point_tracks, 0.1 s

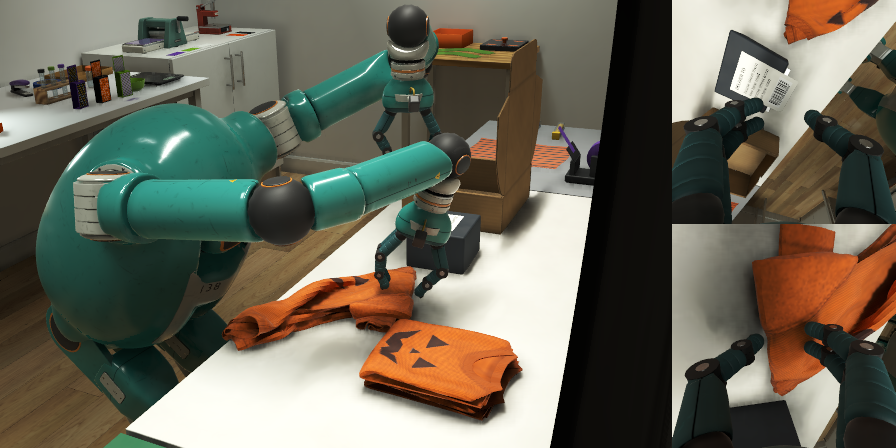R 114 99 1311, -26 88 41, -95 -30 4, 43, tips 0 -30 146, 12 30 147, -12 30 147. L 131 -122 1424, 3 92 38, -100 4 0, 43, tips 0 31 145, 12 -29 147, -12 -29 146. Base. Camera 1408, -3 -93 -38
0: (424.4, 219.3, 1.262)
1: (420.5, 287.7, 1.310)
2: (384.8, 276.3, 1.312)
3: (0.000, -0.030, 0.146)
4: (0.012, 0.030, 0.147)
5: (-0.012, 0.030, 0.147)
10: (407.0, 91.2, 1.378)
11: (389.7, 156.7, 1.424)
12: (424.2, 155.5, 1.424)
13: (0.000, 0.031, 0.145)
14: (0.012, -0.029, 0.147)
15: (-0.012, -0.029, 0.146)
base: (0.000, 0.000, 0.000)

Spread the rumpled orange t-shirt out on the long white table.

0: (424.6, 223.3, 1.265)
1: (420.5, 291.5, 1.312)
2: (384.7, 279.9, 1.315)
4: (0.012, 0.029, 0.147)
5: (-0.012, 0.029, 0.147)
10: (407.0, 91.2, 1.378)
11: (389.6, 156.7, 1.424)
12: (424.3, 155.5, 1.424)
14: (0.012, -0.030, 0.147)
